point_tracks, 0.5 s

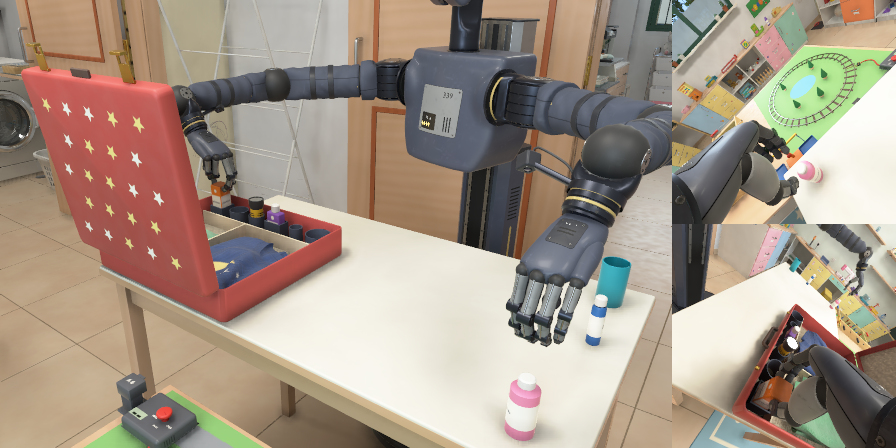R -283 -98 1346, 0 92 38, 79 23 -56, 30, tips 16 23 125, 24 68 126, 6 68 125, -10 42 57, -22 42 52. L 246 120 675, 0 92 38, 75 -26 61, 35, tips 15 -22 124, 21 -72 125, 4 -72 125, -13 -72 121, -28 -74 109. Base. Camera 533, 0 -92 -38
0: (215.7, 135.2, 1.300)
1: (213.1, 181.3, 1.360)
2: (226.9, 185.2, 1.332)
3: (0.016, 0.023, 0.125)
4: (0.024, 0.068, 0.126)
5: (0.006, 0.068, 0.125)
6: (-0.010, 0.042, 0.057)
7: (-0.022, 0.042, 0.052)
10: (549.0, 230.6, 0.629)
11: (546.2, 312.0, 0.692)
12: (522.7, 328.3, 0.658)
13: (0.015, -0.022, 0.124)
14: (0.021, -0.072, 0.125)
15: (0.004, -0.072, 0.125)
16: (-0.013, -0.072, 0.121)
17: (-0.028, -0.074, 0.109)
base: (0.000, 0.000, 0.000)

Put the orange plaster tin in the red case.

0: (216.1, 140.2, 1.305)
1: (215.5, 186.6, 1.361)
2: (225.2, 189.4, 1.341)
3: (0.017, 0.032, 0.123)
4: (0.023, 0.063, 0.125)
5: (0.006, 0.065, 0.123)
7: (-0.021, 0.041, 0.053)
10: (549.2, 230.4, 0.629)
11: (546.4, 311.8, 0.692)
12: (522.9, 328.1, 0.658)
